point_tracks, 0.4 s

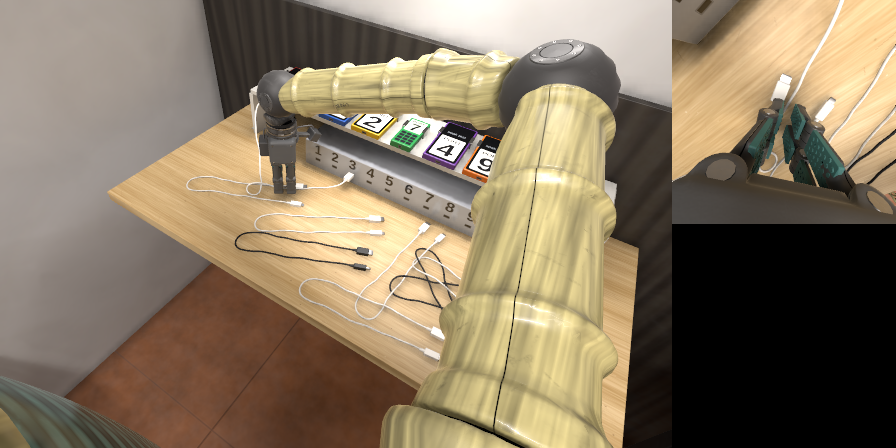R -122 -95 897, -6 67 74, 9 74 -67, 13. Camera 1427, 6 -68 -73
0: (281.4, 140.9, 0.809)
1: (283.8, 178.4, 0.908)
2: (283.8, 187.8, 0.886)

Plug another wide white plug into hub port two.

0: (281.1, 131.1, 0.788)
1: (283.5, 167.0, 0.896)
2: (283.6, 183.7, 0.857)
